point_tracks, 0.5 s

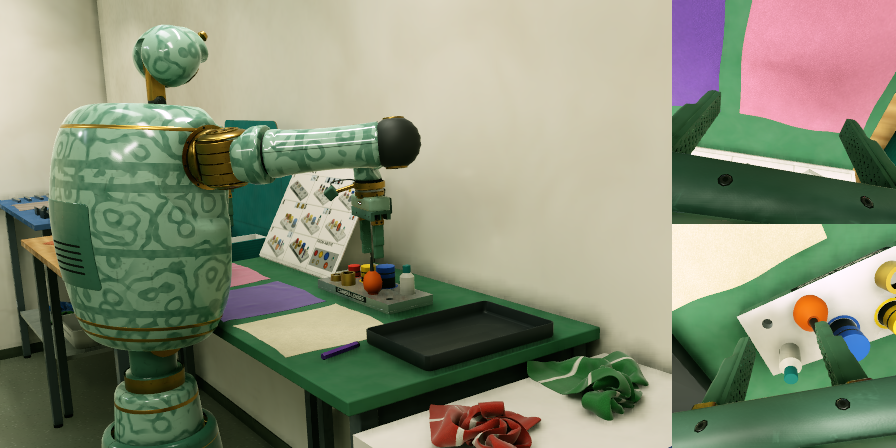R 80 57 1699, 6 98 17, -35 -14 93, 56. L -299 -12 2014, 7 98 18, -49 -12 86, 110. Base. Camera 1336, -5 -98 -17
0: (368.7, 194.7, 1.678)
1: (378.5, 252.2, 1.664)
2: (364.9, 246.1, 1.734)
10: (214.8, 172.2, 1.992)
11: (210.3, 215.4, 2.070)
12: (228.7, 221.4, 1.958)
base: (0.000, 0.000, 0.000)

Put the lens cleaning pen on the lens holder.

0: (368.7, 194.7, 1.677)
1: (378.5, 252.2, 1.662)
2: (364.9, 246.1, 1.733)
10: (214.6, 172.1, 1.990)
11: (210.1, 215.2, 2.068)
12: (228.5, 221.3, 1.956)
base: (-0.056, -0.068, -0.066)
